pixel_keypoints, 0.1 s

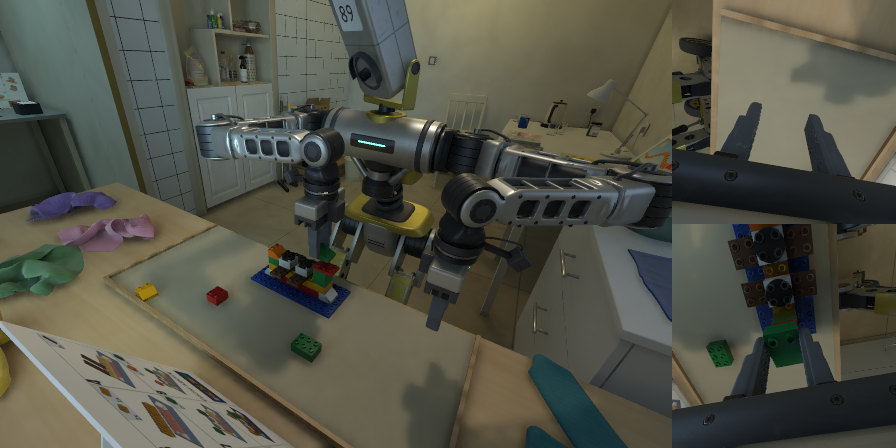R -34 48 632, -5 87 49, 48 -41 77, 30. L 173 149 516, -5 87 49, -52 40 -76, 46. Base. Camera 493, 5 -87 -49

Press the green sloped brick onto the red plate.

R489460503484541521490535483 L616543501 B500500500
